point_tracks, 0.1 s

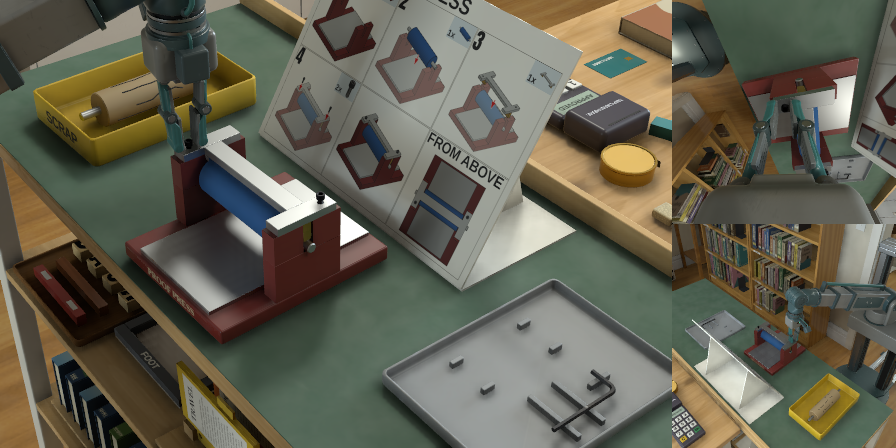R -173 -105 1279, -1 80 60, 88 -29 39, 16. Base. Camera 832, 0 -80 -60
0: (177.7, 39.4, 1.207)
1: (171.5, 136.4, 1.272)
2: (200.2, 128.6, 1.286)
base: (0.000, 0.000, 0.000)

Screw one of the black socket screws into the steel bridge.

0: (177.9, 39.2, 1.207)
1: (178.3, 140.0, 1.266)
2: (194.0, 125.0, 1.292)
